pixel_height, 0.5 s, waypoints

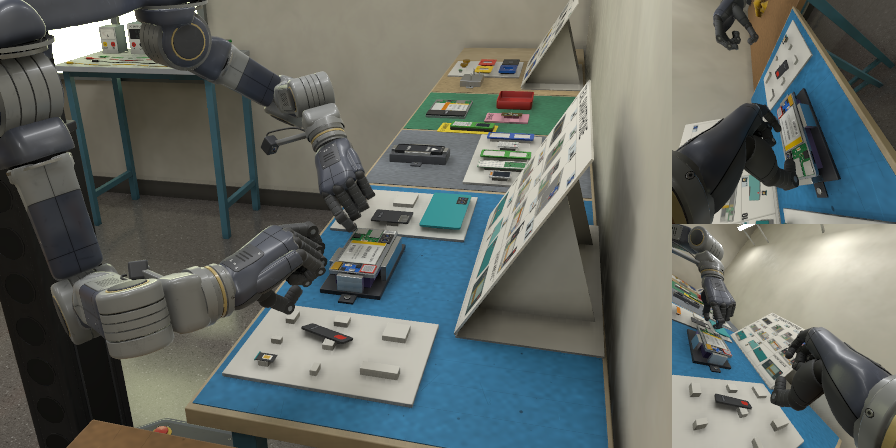R -46 407 760, 60 64 48, 50 -77 40, 18, tips 17 24 107, 17 70 108, 6 44 74, -10 40 66, -22 39 59. L 18 461 1041, 46 89 -5, 9 1 100, 30, tips 16 -15 110, 16 -76 108, 6 -43 74, -10 -40 66, -21 -39 59. Base. Camera 528, -2 40 91, 100 4 0

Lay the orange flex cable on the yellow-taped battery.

R311277121500500500499t500501500i500500500m500500500r500500500l500500499 L360208061499451517478t502485496i502513499m500500500r500500500l500500500 B500500500
